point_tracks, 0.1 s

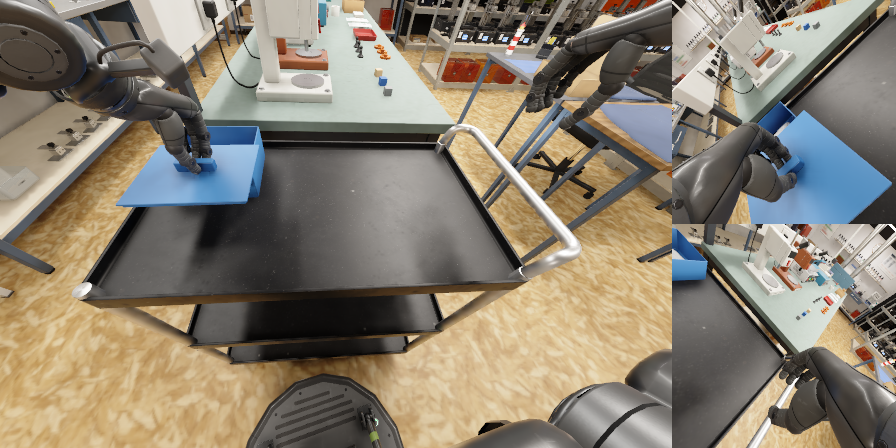R 337 -175 349, -6 63 78, -35 -74 57, 40, tips 15 19 124, 21 75 125, 4 74 126, -13 75 122, -28 77 109. L -235 -108 382, -5 63 78, -8 77 -63, 11, tips 16 -32 124, 22 -59 126, 4 -57 125, -12 -54 122, -27 -53 109. Base. Head -16 40. Camera 1228, 5 -62 -78
0: (636.3, 3.4, 0.256)
1: (569.8, 119.6, 0.332)
2: (534.9, 102.0, 0.366)
3: (0.015, 0.019, 0.124)
4: (0.021, 0.075, 0.125)
5: (0.004, 0.074, 0.126)
6: (-0.013, 0.075, 0.122)
7: (-0.028, 0.077, 0.109)
10: (157.5, 80.9, 0.289)
11: (192.7, 165.3, 0.372)
12: (201.2, 154.5, 0.392)
13: (0.016, -0.032, 0.124)
14: (0.022, -0.059, 0.126)
15: (0.004, -0.057, 0.125)
16: (-0.012, -0.054, 0.122)
17: (-0.027, -0.053, 0.109)
base: (0.000, 0.000, 0.000)
head: (-0.273, 0.697)

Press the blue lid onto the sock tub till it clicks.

0: (636.4, 3.7, 0.256)
1: (569.8, 119.8, 0.332)
2: (535.0, 102.3, 0.366)
4: (0.021, 0.074, 0.125)
10: (160.9, 66.8, 0.314)
11: (194.9, 146.8, 0.402)
12: (199.9, 140.7, 0.414)
13: (0.016, -0.048, 0.120)
14: (0.021, -0.049, 0.123)
15: (0.004, -0.053, 0.124)
16: (-0.012, -0.051, 0.121)
